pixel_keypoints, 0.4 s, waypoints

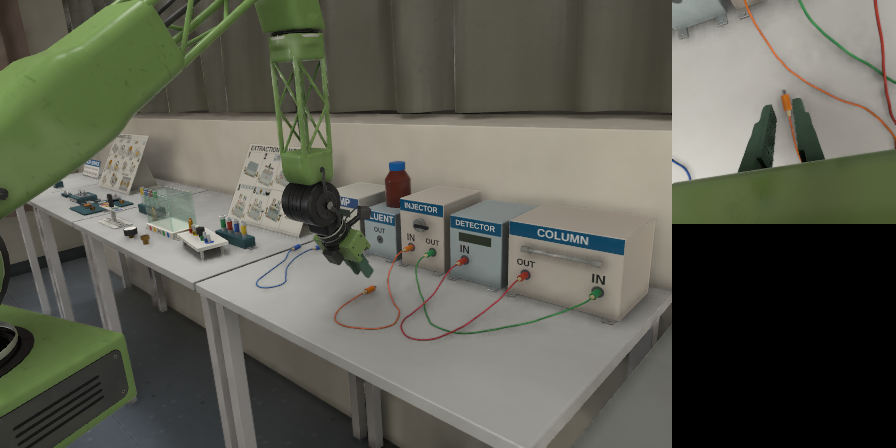R 65 111 1145, 47 64 61, 70 15 -70, 23. Base. Camera 489, -8 -96 -28

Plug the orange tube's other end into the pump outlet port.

R510551521 B500500500
